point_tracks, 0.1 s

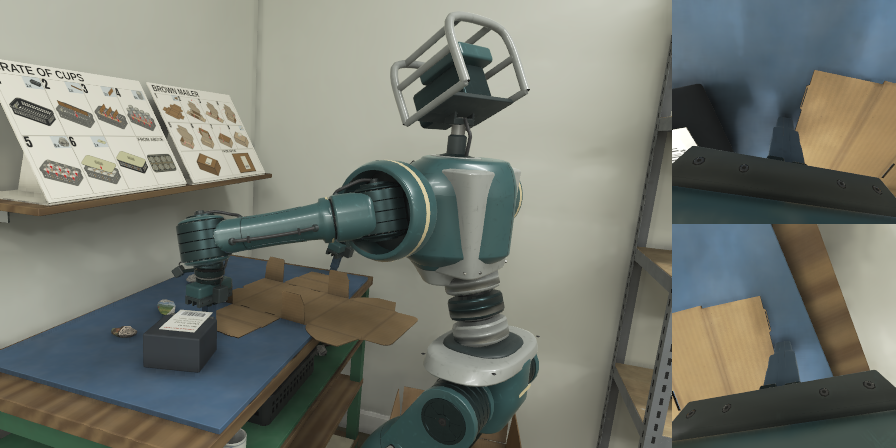R -11 167 1698, -29 90 32, 50 -14 86, 0. L -308 253 1178, -6 98 19, 49 -13 86, 0. Base. Camera 518, 6 -98 -19
0: (341.9, 240.1, 1.660)
1: (330.4, 271.3, 1.690)
2: (333.3, 270.0, 1.707)
10: (208.6, 280.0, 1.156)
11: (211.0, 326.0, 1.187)
12: (205.1, 328.7, 1.170)
base: (0.000, 0.000, 0.000)

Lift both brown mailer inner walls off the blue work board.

0: (340.4, 242.0, 1.653)
1: (328.7, 273.5, 1.680)
2: (332.0, 272.0, 1.700)
10: (211.3, 280.2, 1.165)
11: (213.9, 325.8, 1.197)
12: (208.1, 328.5, 1.179)
